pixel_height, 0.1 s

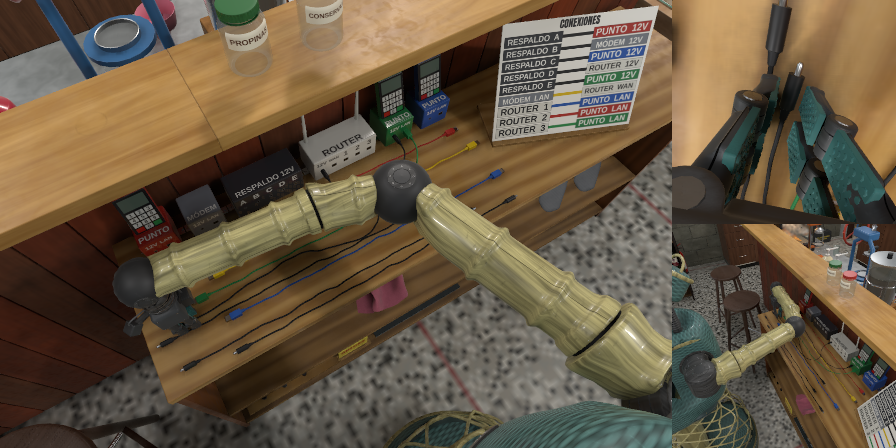R -360 936 277, 0 100 0, -47 0 88, 19. Base. Camera 958, -3 88 48, 100 3 0

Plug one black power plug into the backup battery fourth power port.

R185320021500500500501 B500500500
